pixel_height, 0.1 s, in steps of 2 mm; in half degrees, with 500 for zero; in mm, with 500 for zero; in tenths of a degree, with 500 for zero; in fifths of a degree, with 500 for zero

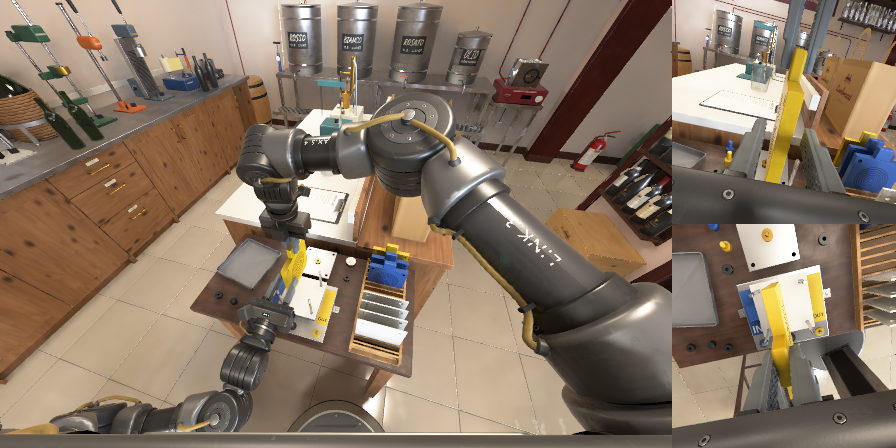R -118 474 373, 0 100 0, 96 0 -26, 13. L -134 542 313, 26 0 97, 97 0 -26, 36. Base. Head 0 46. Camera 1616, 0 72 70, 100 0 0

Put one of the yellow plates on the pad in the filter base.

R291246571500500500487 L285279537500500500464 B500500500 E500500
